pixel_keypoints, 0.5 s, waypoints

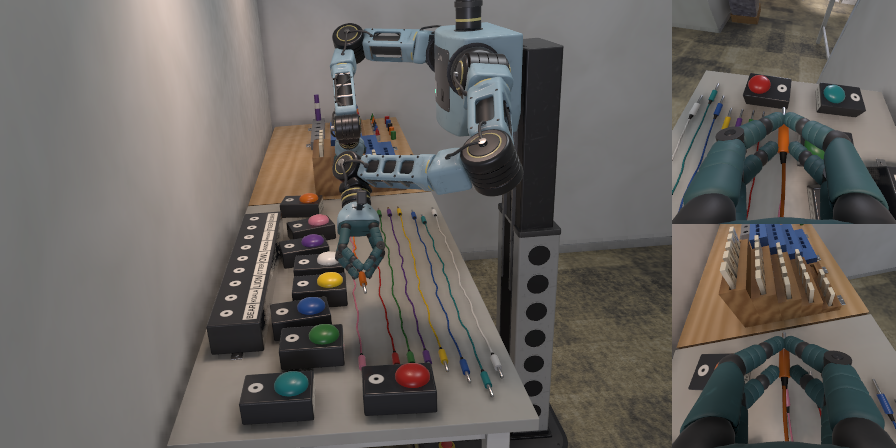R 46 -195 1851, 7 30 95, 99 8 -10, 0, tips 19 -6 131, 19 7 131, -19 14 131, -19 -13 131. L 50 85 1175, 6 89 -45, -100 3 -8, 0, tips 19 6 130, 19 -7 131, -19 -14 131, -19 12 131. Base. Camera 705, -8 -92 -38

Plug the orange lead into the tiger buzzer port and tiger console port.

R497321545497363534502367530t500503499i500497499m500494498r500506498 L493400543492485581500485586t500498499i500503499m500504499r500495499 B500500500
